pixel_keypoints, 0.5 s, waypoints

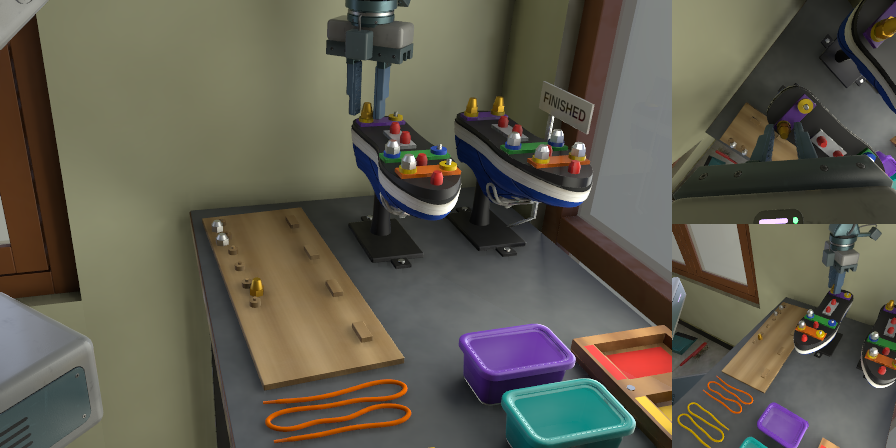R 44 -166 961, -2 89 45, 89 22 -40, 27. Base. Camera 1229, 3 -90 -44

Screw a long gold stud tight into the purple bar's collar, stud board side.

R533197500517330477542321523 B500500500
